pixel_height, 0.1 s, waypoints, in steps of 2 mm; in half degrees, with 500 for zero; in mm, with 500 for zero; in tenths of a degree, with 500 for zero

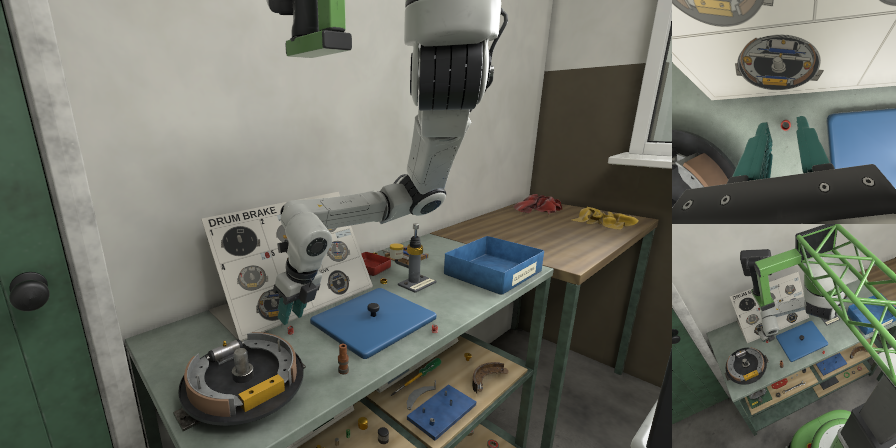R -119 458 796, -26 93 26, 72 0 70, 32. Base. Camera 1313, -1 29 96, 100 3 0

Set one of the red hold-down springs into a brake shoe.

R288319417500499500500 B500500500
